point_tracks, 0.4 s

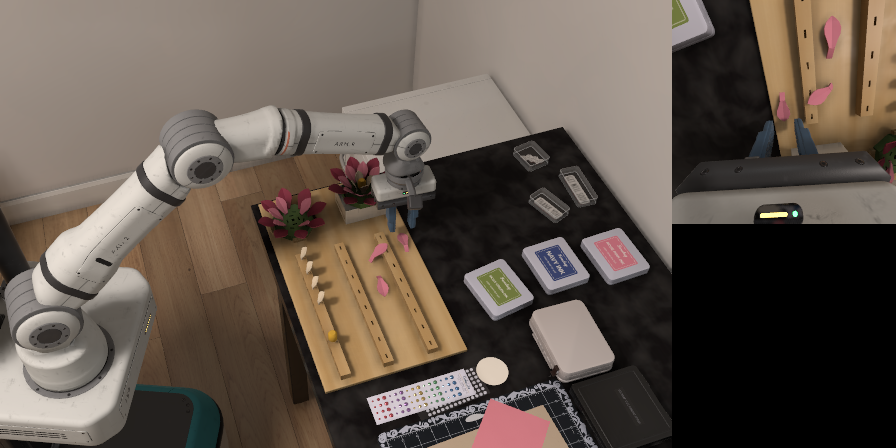R 126 -3 1589, 3 67 74, -97 20 -15, 29. Base. Camera 1258, -2 -65 -76
0: (402.8, 177.1, 1.500)
1: (412.7, 219.0, 1.592)
2: (388.4, 224.1, 1.585)
base: (0.000, 0.000, 0.000)

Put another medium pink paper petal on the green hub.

0: (402.6, 179.9, 1.507)
1: (412.7, 221.7, 1.599)
2: (388.4, 226.6, 1.592)
